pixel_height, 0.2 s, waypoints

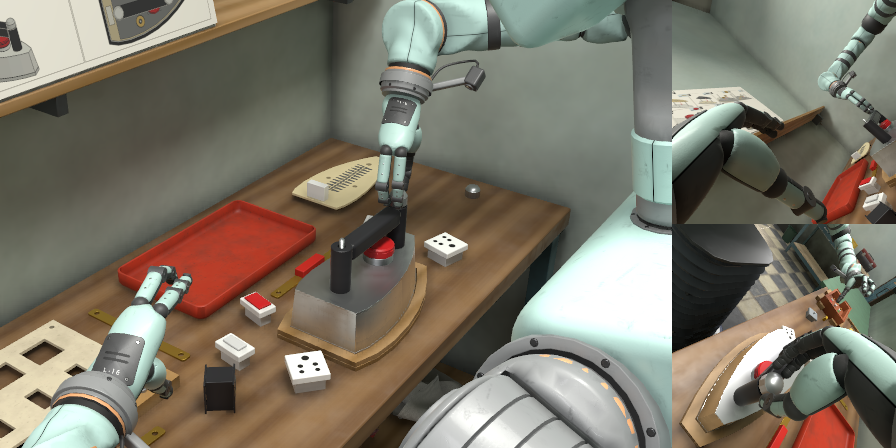R 90 508 998, 1 100 0, -37 1 -93, 28, tips 13 19 104, 20 60 105, 5 60 105. L -134 484 658, 17 53 83, -10 85 -52, 81, tips 13 10 103, 18 -89 104, 3 -90 105. Base. Camera 650, 1 49 87, 100 -3 0

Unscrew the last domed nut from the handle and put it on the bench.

R396191141500505501499t500500500i500500500m500500500 L171334166i500500500 B500500500
